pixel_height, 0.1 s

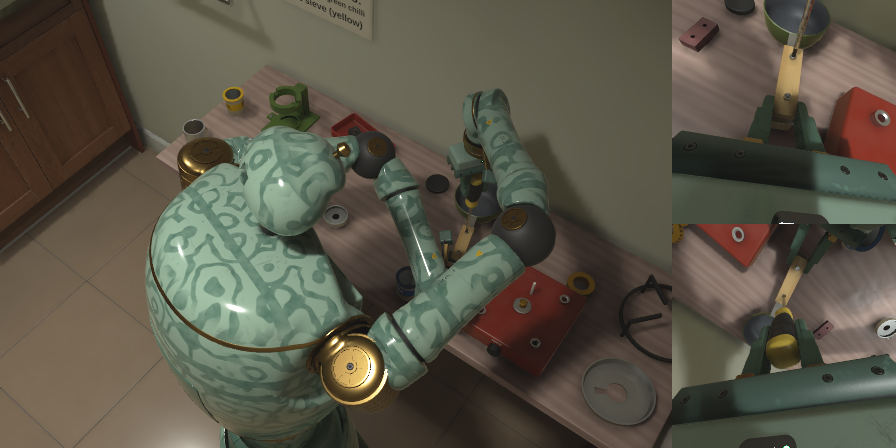R 233 1093 886, 1 100 1, -96 1 -28, 28. L 207 1255 821, 31 61 73, 92 0 -39, 25. Base. Camera 1308, -3 81 59, 100 4 0

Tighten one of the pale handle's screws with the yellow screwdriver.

R474187212500544500473 L456258052500500500475 B500500500
